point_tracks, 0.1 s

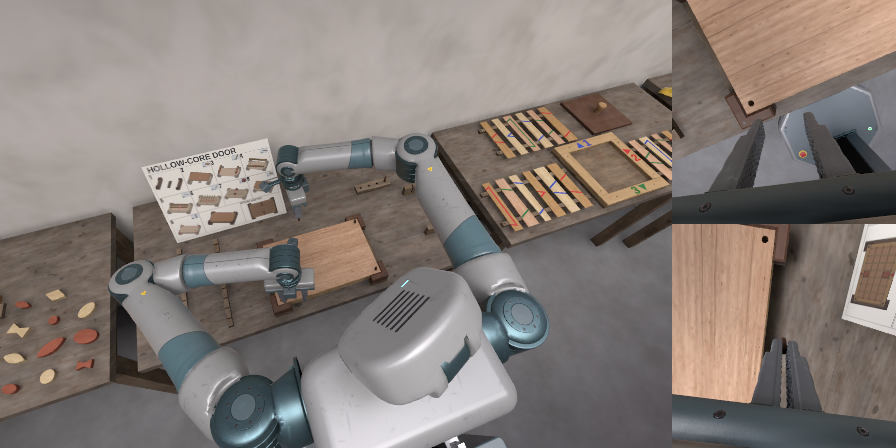R -132 -38 1115, -1 52 85, -33 -81 49, 6. L -125 223 981, -2 52 85, 100 -5 5, 49. Base. Camera 1904, 2 -52 -85
0: (293.3, 190.8, 1.013)
1: (297.7, 215.0, 1.109)
2: (295.7, 208.9, 1.121)
10: (289.8, 282.1, 0.878)
11: (305.2, 295.8, 0.983)
12: (282.2, 297.2, 0.979)
base: (0.000, 0.000, 0.000)

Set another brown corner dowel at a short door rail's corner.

0: (271.4, 205.1, 0.988)
1: (277.4, 227.8, 1.085)
2: (275.9, 223.0, 1.095)
10: (289.9, 282.1, 0.878)
11: (305.3, 295.8, 0.983)
12: (282.3, 297.2, 0.979)
